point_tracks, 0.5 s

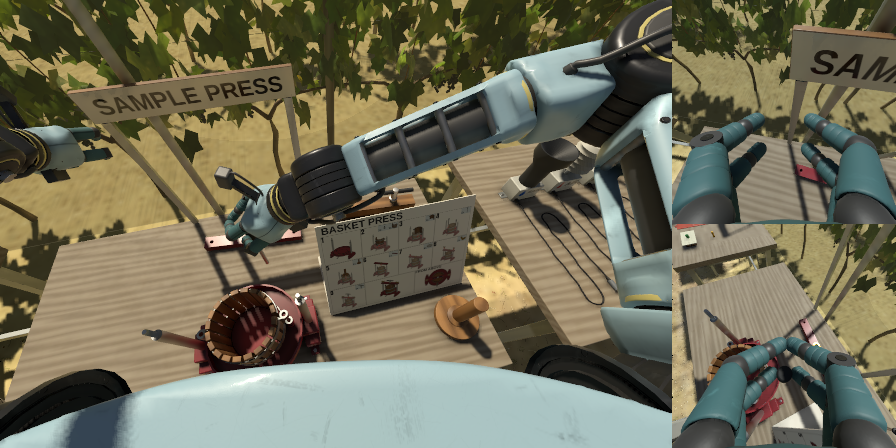R -164 5 441, -70 23 68, 19 -85 49, 0, tips 19 -4 131, 19 9 131, -19 15 131, -19 -15 131. L -491 -143 492, -30 -27 91, 92 -33 20, 40, tips 19 28 131, 19 -28 131, -19 -28 131, -19 28 131. Base. Camera 781, 0 -52 -86
0: (277.9, 206.6, 0.359)
1: (238.3, 230.9, 0.436)
2: (242.5, 221.0, 0.446)
3: (0.019, -0.004, 0.131)
4: (0.019, 0.009, 0.131)
5: (-0.019, 0.015, 0.131)
6: (-0.019, -0.015, 0.131)
10: (32.7, 149.8, 0.382)
11: (98.7, 145.2, 0.498)
12: (64.0, 153.7, 0.486)
13: (0.019, 0.028, 0.131)
14: (0.019, -0.028, 0.131)
15: (-0.019, -0.028, 0.131)
16: (-0.019, 0.028, 0.131)
base: (0.000, 0.000, 0.000)

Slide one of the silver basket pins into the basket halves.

0: (189.9, 274.4, 0.332)
1: (158.5, 304.7, 0.394)
2: (161.0, 291.9, 0.403)
3: (0.019, -0.001, 0.130)
4: (0.019, 0.005, 0.129)
5: (-0.019, 0.011, 0.130)
6: (-0.019, -0.011, 0.130)
10: (32.4, 150.1, 0.382)
11: (98.5, 145.3, 0.498)
12: (63.7, 153.8, 0.486)
